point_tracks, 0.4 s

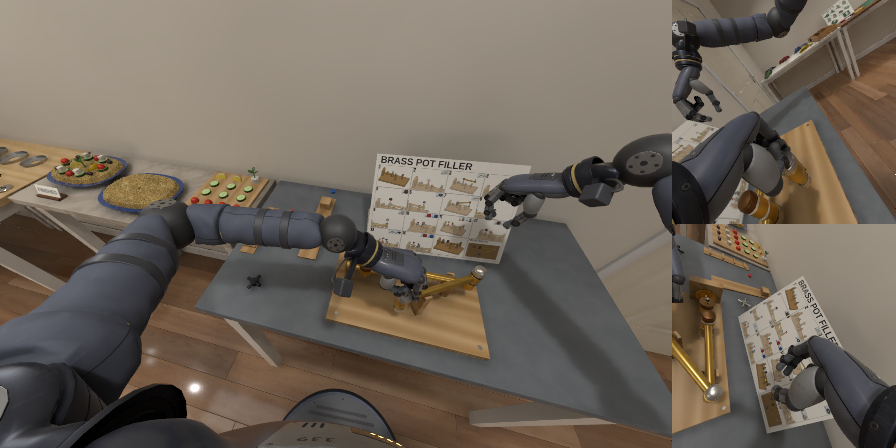R 375 -12 511, 0 68 73, -59 -59 55, 22, tips 15 29 124, 23 66 126, 7 65 125, -10 40 66, -22 39 60. L 159 158 487, 32 74 59, -93 13 34, 0, tips 21 -44 80, 16 -58 127, 6 -44 74, -10 -40 66, -22 -39 60. Base. Camera 610, 0 -68 -74
0: (533.4, 173.3, 0.423)
1: (508.5, 223.0, 0.500)
2: (490.3, 212.3, 0.523)
3: (0.015, 0.029, 0.124)
4: (0.023, 0.066, 0.126)
5: (0.007, 0.065, 0.125)
6: (-0.010, 0.040, 0.066)
7: (-0.022, 0.039, 0.060)
10: (400.3, 260.3, 0.416)
11: (403.5, 295.8, 0.490)
12: (413.1, 295.7, 0.484)
13: (0.021, -0.044, 0.080)
14: (0.016, -0.058, 0.127)
15: (0.006, -0.044, 0.074)
16: (-0.010, -0.040, 0.066)
17: (-0.022, -0.039, 0.060)
base: (0.000, 0.000, 0.000)

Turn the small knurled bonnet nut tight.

0: (533.1, 173.2, 0.422)
1: (508.3, 223.0, 0.499)
2: (490.0, 212.3, 0.522)
3: (0.015, 0.028, 0.124)
5: (0.007, 0.066, 0.125)
10: (381.1, 260.4, 0.417)
11: (386.9, 295.9, 0.491)
12: (396.3, 295.8, 0.485)
14: (0.018, -0.044, 0.123)
16: (-0.010, -0.041, 0.066)
base: (0.000, 0.000, 0.001)
